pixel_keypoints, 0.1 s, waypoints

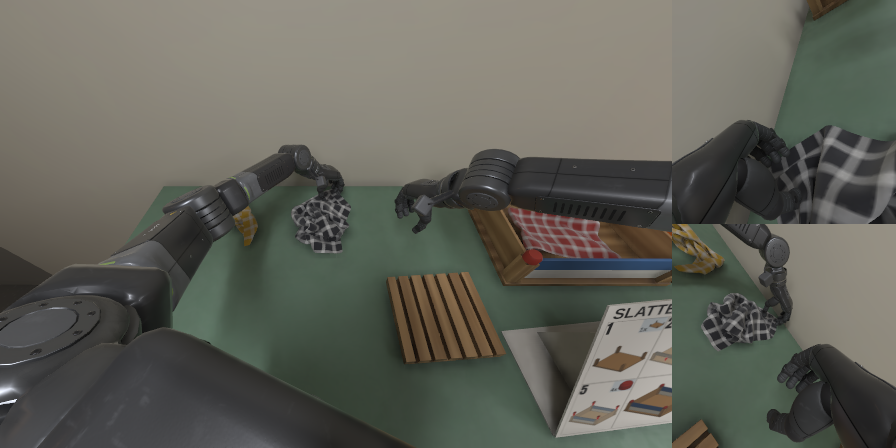R 171 -8 574, 0 64 77, -43 -70 58, 36, tips 15 21 124, 21 72 126, 4 72 125, -12 73 121, -28 75 109. L -18 -103 862, 1 62 79, -81 47 -35, 42, tips 15 -18 124, 21 -75 125, 4 -75 125, -12 -76 121, -28 -78 109. Base. Head 22 50. Camera 618, 0 -64 -77

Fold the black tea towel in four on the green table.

R586434500578505503566483496t500500500i500500500m500501500r500501500l500500500 L493417506486463503502450508t499501500i500500500m500499501r499502501l500500500 B500501500 E498500
